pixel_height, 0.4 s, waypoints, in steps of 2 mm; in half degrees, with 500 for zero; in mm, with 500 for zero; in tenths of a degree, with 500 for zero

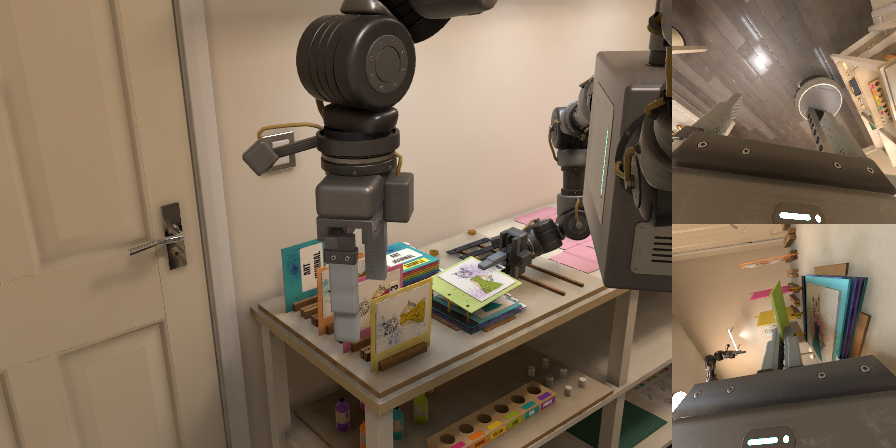R 313 646 1384, -81 11 -58, 3 99 14, 4. L 13 274 542, 0 100 0, 25 0 97, 110. Base. Camera 1521, -1 35 94, 100 4 0

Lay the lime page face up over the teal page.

R483273431499501498496 L362293624 B500500500
